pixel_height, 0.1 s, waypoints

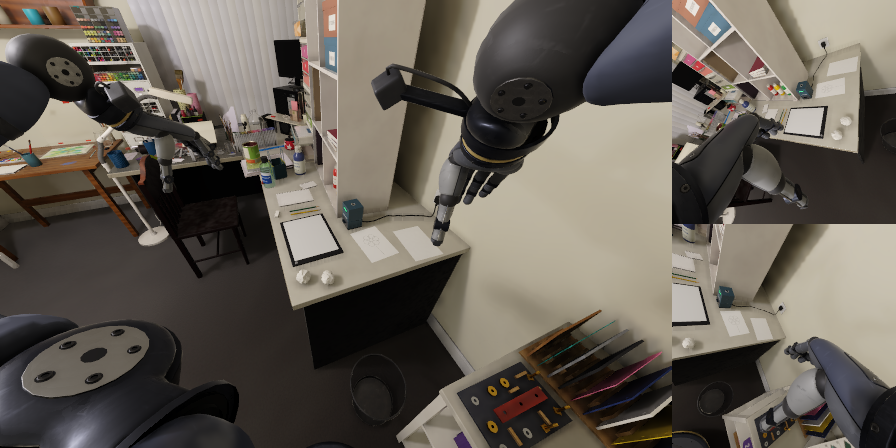R 164 204 270, 0 100 0, 48 0 88, 96, tips 15 -12 123, 21 106 124, 4 106 125, -13 107 122, -28 104 102. L -306 228 440, 0 100 0, -48 0 -88, 96, tips 15 12 123, 21 -106 124, 4 -106 125, -13 -107 122, -28 -104 102. Base. Camera 739, 0 64 77, 100 0 0

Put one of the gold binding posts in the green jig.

R444212536 L194174512500500500500 B522499431
